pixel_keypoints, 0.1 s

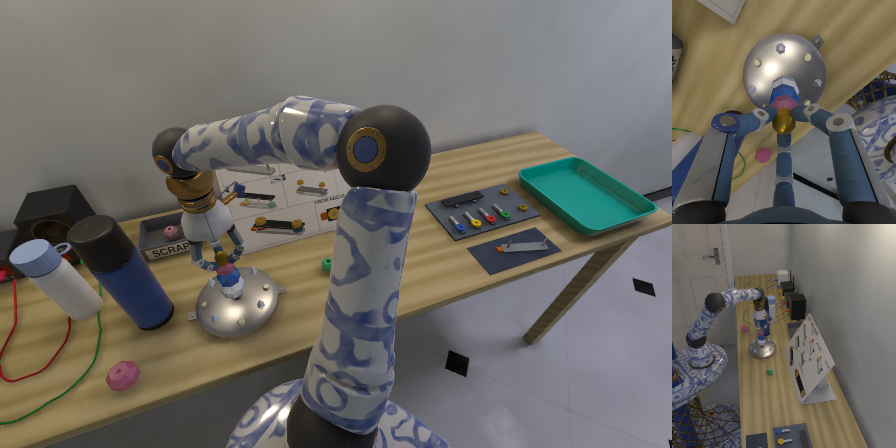R -236 69 672, 0 70 71, 50 62 -61, 21, tips 0 -18 147, 16 9 146, -16 10 147. Base. Camera 1562, 0 -71 -70

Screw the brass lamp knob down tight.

R370485500386541495384555506t500518491i480488488m522487486 B500500500
